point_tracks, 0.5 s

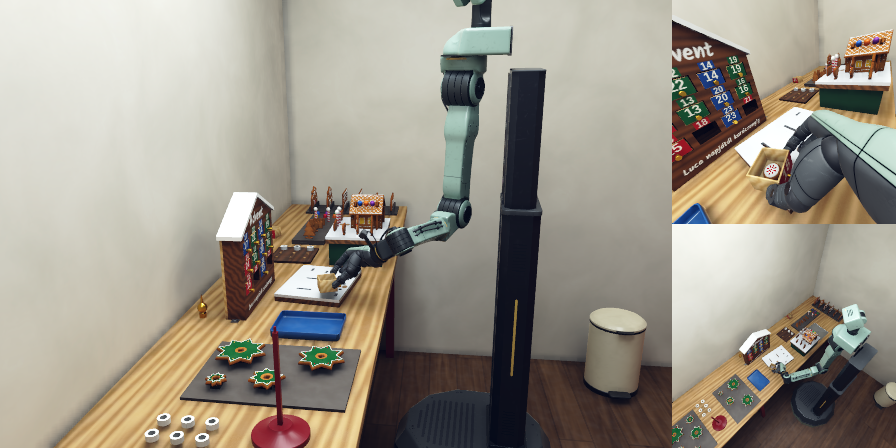R -5 174 1845, -68 73 7, -18 -26 95, 33, tips 20 20 149, 20 92 150, 8 54 76, -13 51 67. Base. Camera 1611, -2 -96 -28
0: (359.6, 250.6, 1.836)
1: (335.1, 281.0, 1.820)
2: (332.0, 275.1, 1.870)
3: (0.020, 0.020, 0.149)
4: (0.020, 0.092, 0.150)
5: (0.008, 0.054, 0.076)
6: (-0.013, 0.051, 0.067)
base: (0.000, 0.000, 0.000)

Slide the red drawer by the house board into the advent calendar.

0: (324.0, 248.5, 1.817)
1: (297.1, 276.5, 1.822)
2: (297.8, 272.3, 1.858)
3: (0.021, 0.040, 0.146)
4: (0.022, 0.072, 0.147)
